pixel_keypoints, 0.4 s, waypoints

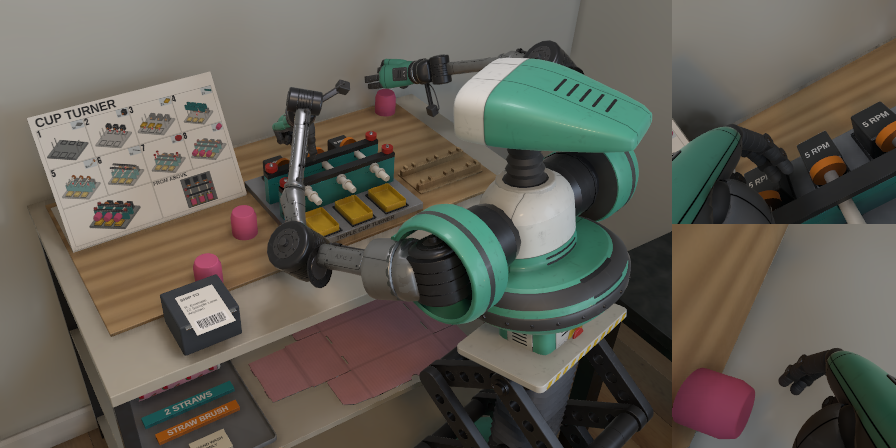R 142 -391 2092, -9 -12 99, -99 6 -8, 79, tips 15 0 125, 24 94 126, 7 94 126, -10 40 66, -22 39 59. L -70 -173 1748, 18 71 68, 52 52 -68, 50, tips 15 -14 124, 23 -79 126, 6 -79 125, -10 -40 66, -21 -39 59. Base. Camera 1064, -1 -80 -61

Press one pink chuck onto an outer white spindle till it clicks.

R557283501566286501533289501t500500500i500500500m500500500l500500499 L457324500477398499460376501t500500500i500500500m500500500r500500498l499500499 B500500500
